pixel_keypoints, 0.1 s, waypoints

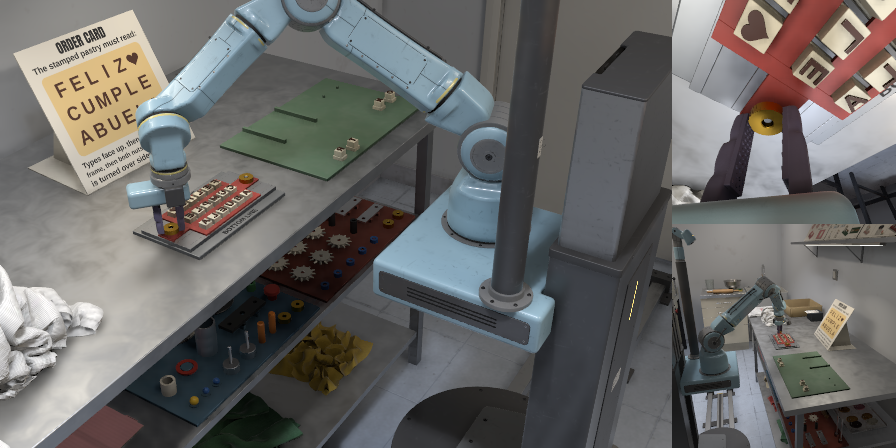R -285 -1 1565, 3 85 53, 96 -17 23, 25. Base. Camera 1739, -1 -84 -55

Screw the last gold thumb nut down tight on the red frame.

R333415495333498505349507486 B500500500
